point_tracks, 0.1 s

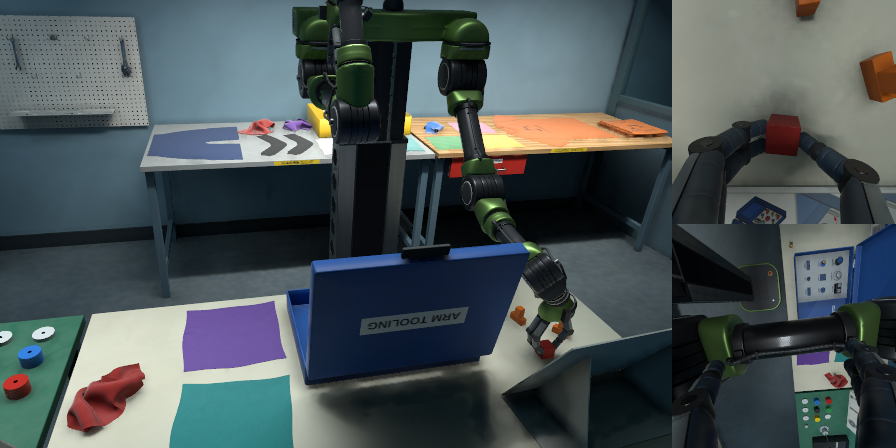R 1 -406 1265, -3 90 44, 21 44 -87, 126, tips 0 -75 146, 12 74 147, -12 74 147. L 542 311 1287, -3 90 44, 98 -6 19, 29, tips 0 22 145, 12 -24 147, -12 -24 147. Base. Camera 864, 3 -90 -44
0: (336.8, 10.4, 1.212)
1: (329.3, 57.6, 1.329)
2: (341.8, 66.8, 1.202)
3: (0.000, -0.075, 0.146)
4: (0.012, 0.074, 0.147)
5: (-0.012, 0.074, 0.147)
10: (556.7, 305.5, 1.234)
11: (554.6, 343.0, 1.292)
12: (537.6, 345.0, 1.282)
13: (0.000, 0.022, 0.145)
14: (0.012, -0.024, 0.147)
15: (-0.012, -0.024, 0.147)
base: (0.000, 0.000, 0.000)

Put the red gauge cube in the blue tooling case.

0: (336.8, 10.4, 1.212)
1: (329.3, 57.6, 1.329)
2: (341.7, 66.8, 1.202)
10: (556.7, 305.4, 1.234)
11: (552.0, 343.2, 1.290)
12: (540.3, 344.6, 1.284)
13: (0.000, 0.001, 0.137)
14: (0.012, -0.006, 0.141)
15: (-0.012, -0.006, 0.141)
